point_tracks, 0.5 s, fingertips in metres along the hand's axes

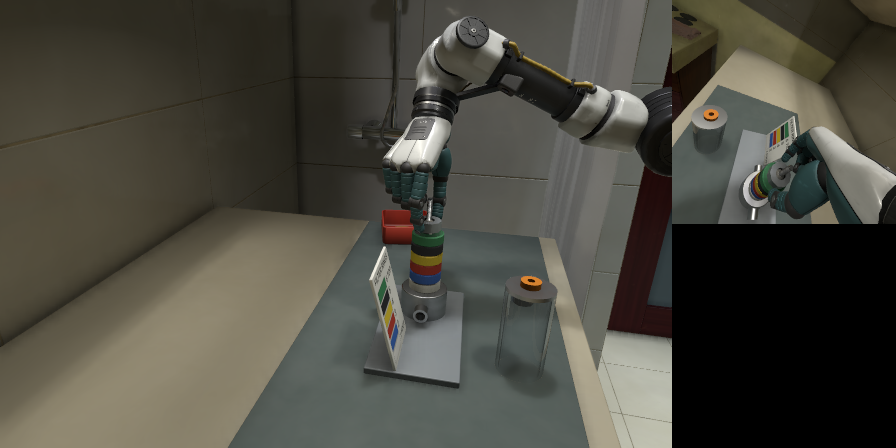R 129 -8 686, 10 95 29, -59 30 -75, 25, tips 14 19 124, 15 75 125, 6 44 74, -9 40 66, -21 39 60. Base. Camera 410, -1 -93 -37
0: (423.2, 130.4, 0.650)
1: (434.7, 212.3, 0.703)
2: (420.1, 221.7, 0.668)
3 thumb: (0.014, 0.019, 0.124)
4 index: (0.015, 0.075, 0.125)
5 middle: (0.006, 0.044, 0.074)
6 ring: (-0.009, 0.040, 0.066)
7 little: (-0.021, 0.039, 0.060)
base: (0.000, 0.000, 0.000)

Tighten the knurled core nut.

0: (423.1, 130.3, 0.651)
1: (433.1, 213.1, 0.699)
2: (421.5, 220.5, 0.673)
3 thumb: (0.015, 0.026, 0.124)
4 index: (0.015, 0.067, 0.125)
5 middle: (0.006, 0.044, 0.073)
6 ring: (-0.010, 0.040, 0.065)
